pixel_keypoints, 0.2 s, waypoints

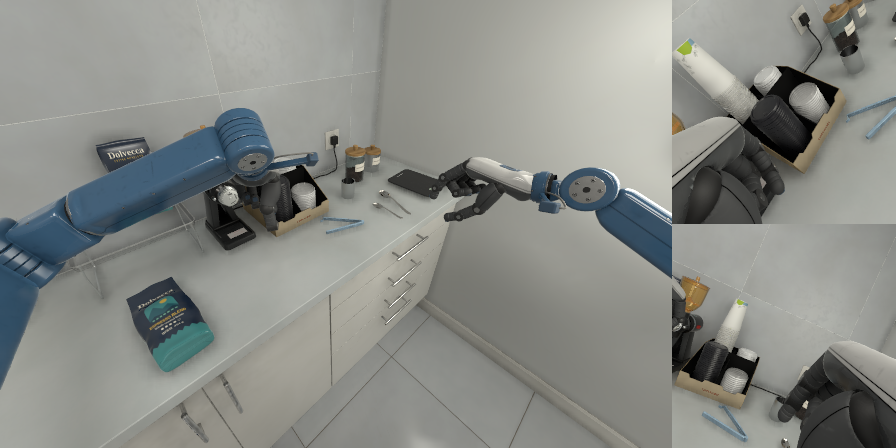R 278 -52 694, -51 48 72, -45 -86 25, 27, tips 21 32 177, 22 99 178, 9 62 106, -14 57 94, -30 56 85. L -162 -12 693, -1 81 59, 23 57 -79, 27, tips 23 -30 159, 25 -94 157, 9 -62 106, -14 -57 94, -30 -55 85. Camera 587, 0 -80 -60

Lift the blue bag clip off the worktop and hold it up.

R647428532606474527599455517t500502500i499498500m500501500r499500500l501500500 L449425551455490555454479541t501491496i500503500m500500500l500500500
